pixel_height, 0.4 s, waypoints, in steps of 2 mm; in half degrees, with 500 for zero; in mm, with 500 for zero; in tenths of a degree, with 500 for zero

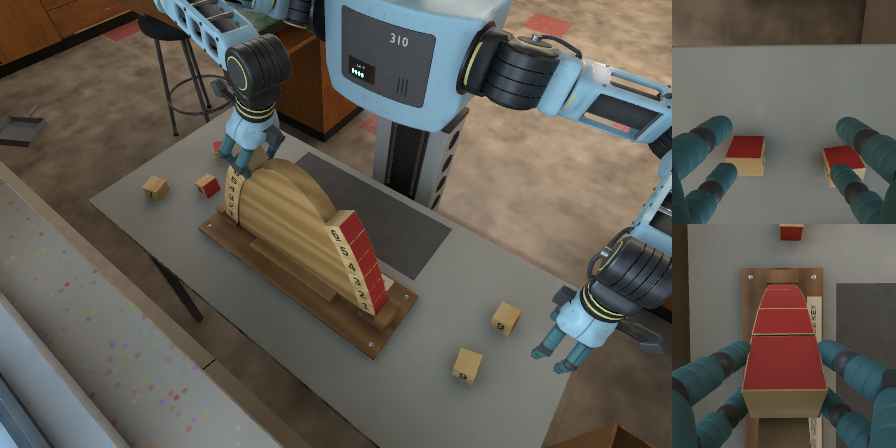R -163 493 538, -25 95 20, 61 -1 79, 40, tips 18 -28 131, 19 28 131, -19 28 131, -19 -28 131. L 363 630 242, 0 100 0, -63 0 -77, 67, tips 18 42 131, 19 -42 131, -19 -42 131, -19 41 131. Base. Camera 1520, -1 79 61, 100 1 0

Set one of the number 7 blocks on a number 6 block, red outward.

R250157513499500499507t500495500i500505500m500505500r500495500 L558339445500500500501t500500500i500500500m500500500r500500500 B500500500
